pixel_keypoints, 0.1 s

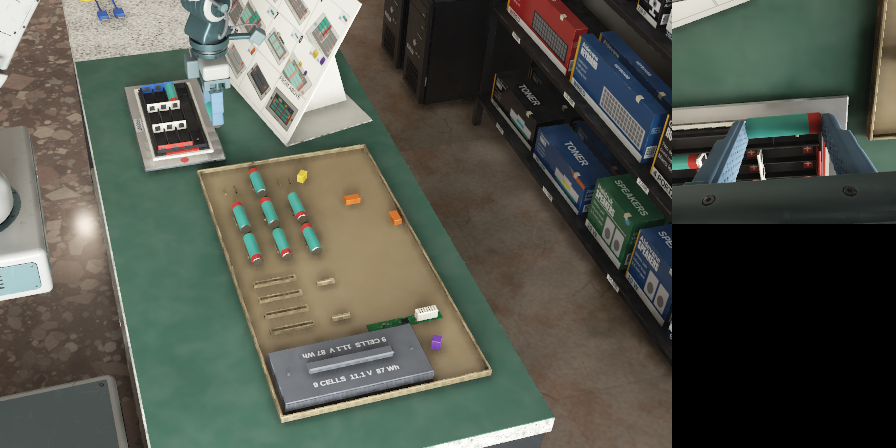R -227 -216 1816, -3 76 65, 30 63 -72, 64. Base. Camera 1105, 4 -76 -65

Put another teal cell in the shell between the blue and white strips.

R353224515354292513361324517 B500500500
